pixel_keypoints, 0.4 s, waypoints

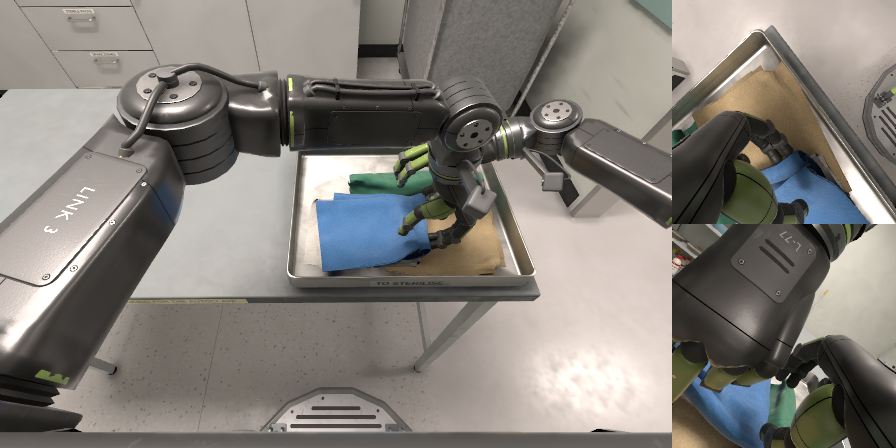R 143 -72 586, -51 48 71, -86 -29 -42, 45, tips 15 17 124, 23 77 125, 6 77 125, -10 40 66, -22 39 59. L 139 18 537, -49 51 71, -87 -28 -40, 45, tips 15 -17 124, 24 -77 125, 7 -77 125, -10 -40 66, -21 -39 59. Base. Head 0 55. Camera 1328, 0 -57 -82

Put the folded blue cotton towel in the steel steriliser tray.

R633371496591446495566429498t500500500i500500500m500501500r500500499l500501500 L642450495570505498597520494t500501500i500500500r500500499l500500500
